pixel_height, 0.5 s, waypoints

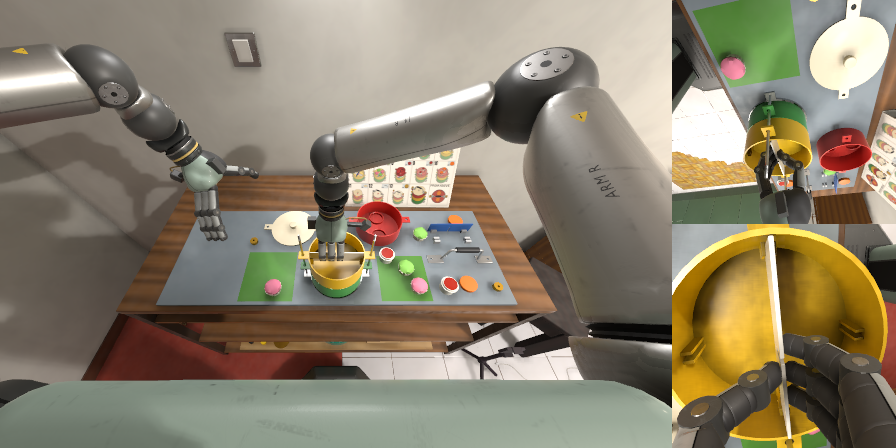R -12 553 326, -1 99 -15, 0 -15 -99, 0, tips 0 -9 144, 23 5 146, 0 6 146, -23 6 146. L -236 414 379, 37 93 -4, 25 -6 97, 126, tips 0 98 129, 23 -97 132, 0 -97 132, -23 -97 132. Base. Head 0 52. Camera 695, 0 79 61, 100 0 0

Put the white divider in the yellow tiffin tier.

R330255129t500526484i500484492m500486494r500485492 L239205281500500500500t500500500i500500499m500500499r500499499 B500500500 E501500
